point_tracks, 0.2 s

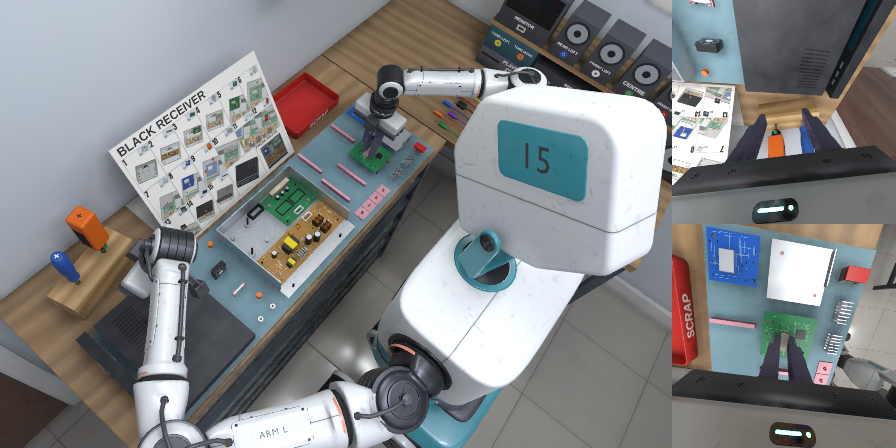R 91 -202 1346, -13 48 87, 78 59 -21, 13. L -395 99 970, -54 23 81, -40 77 -49, 66. Base. Camera 1109, 14 -48 -87
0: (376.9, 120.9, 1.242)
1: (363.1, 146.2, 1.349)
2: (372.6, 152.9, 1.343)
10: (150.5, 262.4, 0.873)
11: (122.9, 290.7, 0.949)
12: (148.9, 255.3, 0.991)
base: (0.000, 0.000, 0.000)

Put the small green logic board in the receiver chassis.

0: (378.7, 112.0, 1.208)
1: (366.3, 140.1, 1.314)
2: (372.2, 144.3, 1.310)
10: (150.3, 262.5, 0.873)
11: (122.7, 290.9, 0.948)
12: (148.7, 255.4, 0.991)
